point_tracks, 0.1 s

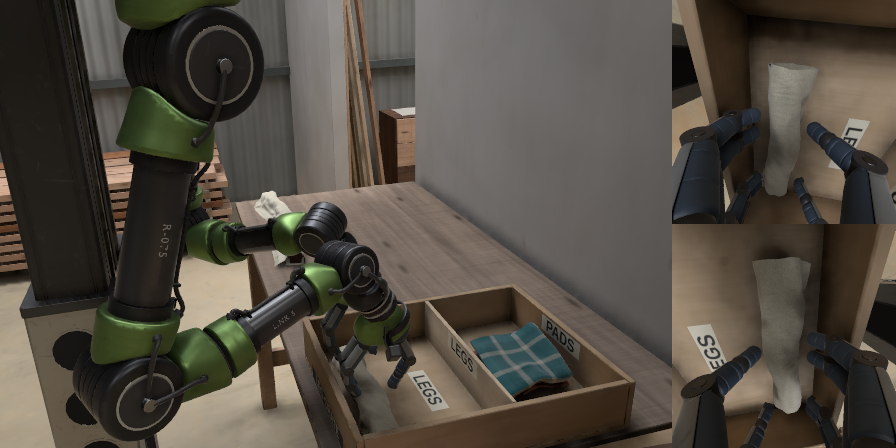R 63 263 1030, -9 90 42, -96 3 -27, 50, tips 0 -34 146, 12 33 146, -12 33 147. L 35 226 1130, -4 97 23, 96 -3 26, 50, tips 0 34 145, 12 -33 147, -12 -33 147. Base. Camera 685, -4 -94 -35
0: (381.7, 320.8, 0.980)
1: (392.5, 379.1, 1.039)
2: (352.9, 383.3, 1.021)
3: (0.000, -0.034, 0.146)
4: (0.012, 0.033, 0.146)
5: (-0.012, 0.033, 0.147)
10: (357.0, 284.3, 1.102)
11: (372.4, 345.3, 1.139)
12: (335.4, 348.3, 1.121)
13: (0.000, 0.034, 0.145)
14: (0.012, -0.033, 0.147)
15: (-0.012, -0.033, 0.147)
base: (0.000, 0.000, 0.000)

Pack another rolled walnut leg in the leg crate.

0: (381.3, 315.7, 0.978)
1: (396.1, 374.5, 1.038)
2: (349.6, 379.1, 1.017)
3: (0.000, -0.040, 0.146)
4: (0.012, 0.039, 0.146)
5: (-0.012, 0.039, 0.147)
10: (356.9, 277.8, 1.099)
11: (376.1, 338.5, 1.138)
12: (333.0, 342.4, 1.117)
13: (0.000, 0.040, 0.145)
14: (0.012, -0.039, 0.147)
15: (-0.012, -0.039, 0.147)
